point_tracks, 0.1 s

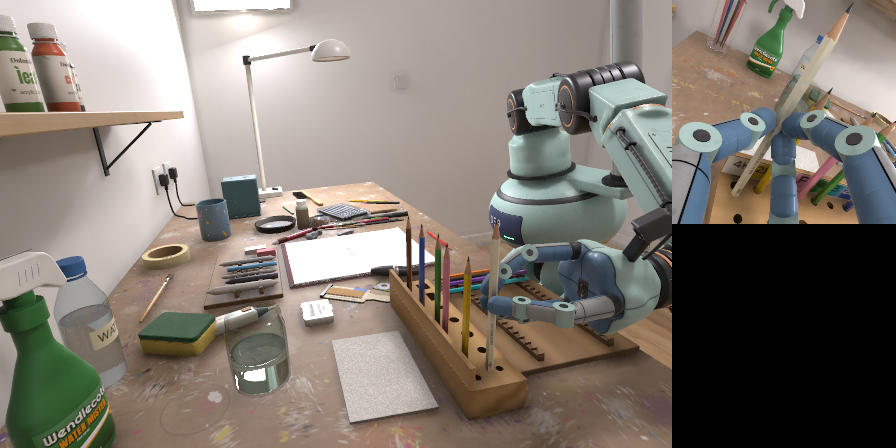R 163 74 381, -99 11 -3, -6 -27 96, 4, tips 0 -15 149, 7 3 146, -6 3 147. Base. Camera 328, -7 -95 -30
0: (610.5, 282.9, 0.384)
1: (501.4, 301.5, 0.369)
2: (490.4, 290.8, 0.392)
3: (0.000, -0.015, 0.149)
4: (0.007, 0.003, 0.146)
5: (-0.006, 0.003, 0.147)
base: (0.000, 0.000, 0.000)

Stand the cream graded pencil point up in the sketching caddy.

0: (605.3, 284.6, 0.385)
1: (495.1, 303.1, 0.372)
2: (486.1, 294.1, 0.391)
3: (0.000, -0.004, 0.144)
4: (0.001, -0.006, 0.141)
5: (-0.001, -0.005, 0.142)
